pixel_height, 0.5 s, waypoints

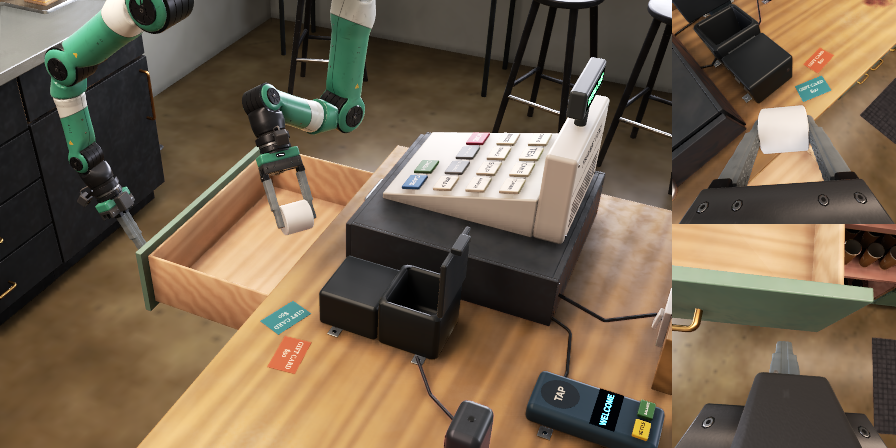R -467 1180 1568, 44 87 -21, -44 0 -90, 0. L -85 951 1352, 28 76 -58, -90 0 -43, 57. Base. Camera 1270, 0 58 81, 100 1 0

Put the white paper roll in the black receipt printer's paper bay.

R141244090 L350238359502444502495 B500500500
